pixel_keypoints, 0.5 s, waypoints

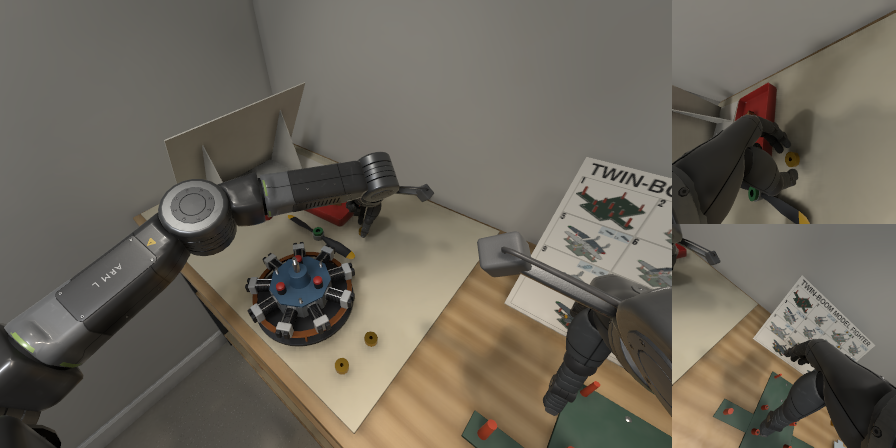R 241 132 308, 7 73 68, 67 -54 51, 96, tips 15 -12 123, 21 106 124, 4 106 125, -13 107 122, -28 104 102. L 70 5 749, -14 78 61, -9 61 -79, 33, tips 15 -23 124, 24 -71 125, 6 -70 125, -10 -40 66, -21 -39 60. Base. Camera 1398, -8 -73 -68

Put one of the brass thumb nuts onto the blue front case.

R805586499716761499747632499 L538446512527515515527498506t500498500i500502500m500502500r500500499l500500500 B500500500
